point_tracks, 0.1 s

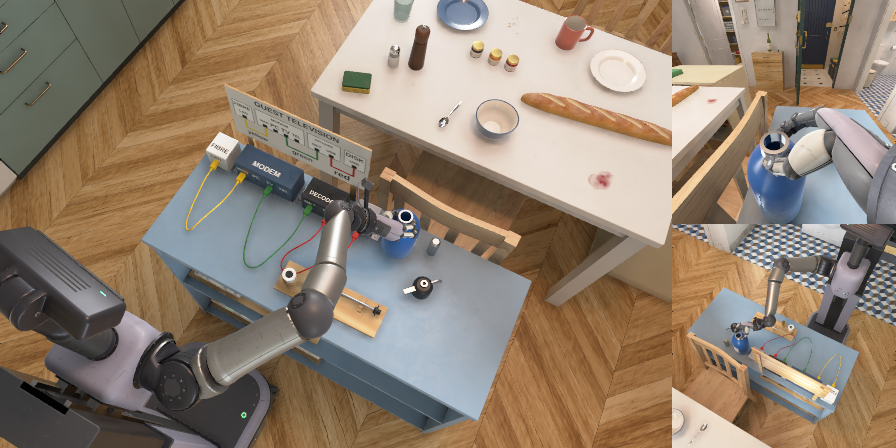R 173 -12 1306, 51 -24 83, 74 61 -28, 34, tips 13 16 104, 20 59 105, 6 67 105, -9 34 51. Base. Camera 1352, 1 -42 -91
0: (383.2, 230.1, 1.207)
1: (395.3, 211.8, 1.314)
2: (412.1, 224.9, 1.299)
3: (0.013, 0.016, 0.104)
4: (0.020, 0.059, 0.105)
5: (0.006, 0.067, 0.105)
6: (-0.009, 0.034, 0.051)
base: (0.000, 0.000, 0.000)

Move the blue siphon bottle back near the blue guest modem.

0: (383.4, 230.0, 1.205)
1: (397.8, 213.4, 1.310)
2: (409.9, 222.8, 1.300)
3: (0.016, 0.045, 0.095)
4: (0.019, 0.043, 0.101)
5: (0.005, 0.053, 0.101)
6: (-0.009, 0.035, 0.049)
